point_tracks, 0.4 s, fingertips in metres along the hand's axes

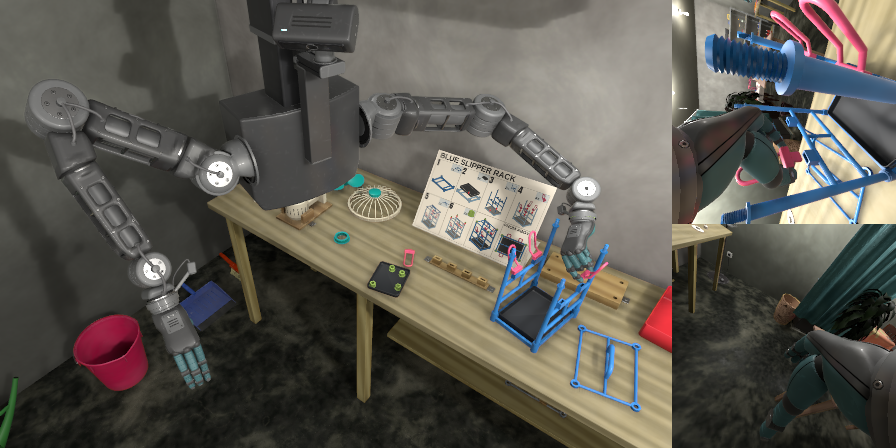R -311 295 967, 3 78 63, 54 52 -66, 96, tips 15 -12 123, 21 106 124, 4 106 125, -13 107 122. L 669 135 1178, 42 90 5, 80 -40 44, 18, tips 15 -25 124, 16 -70 125, 7 -45 63, -10 -43 56. Base. Camera 1078, -3 -78 -63
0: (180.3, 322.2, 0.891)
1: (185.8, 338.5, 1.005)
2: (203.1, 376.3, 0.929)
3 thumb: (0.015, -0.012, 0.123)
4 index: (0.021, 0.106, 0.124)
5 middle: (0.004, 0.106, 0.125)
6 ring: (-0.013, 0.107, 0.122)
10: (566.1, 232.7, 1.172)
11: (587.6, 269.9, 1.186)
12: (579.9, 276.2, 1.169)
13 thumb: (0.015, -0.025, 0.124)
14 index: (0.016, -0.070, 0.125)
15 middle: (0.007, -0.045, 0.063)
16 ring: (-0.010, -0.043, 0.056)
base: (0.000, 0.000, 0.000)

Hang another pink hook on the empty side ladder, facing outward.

0: (180.2, 322.3, 0.891)
1: (185.7, 338.5, 1.005)
2: (203.0, 376.3, 0.929)
10: (566.0, 235.2, 1.176)
11: (586.7, 273.5, 1.185)
12: (582.1, 277.2, 1.175)
13 thumb: (0.016, -0.041, 0.120)
14 index: (0.017, -0.055, 0.121)
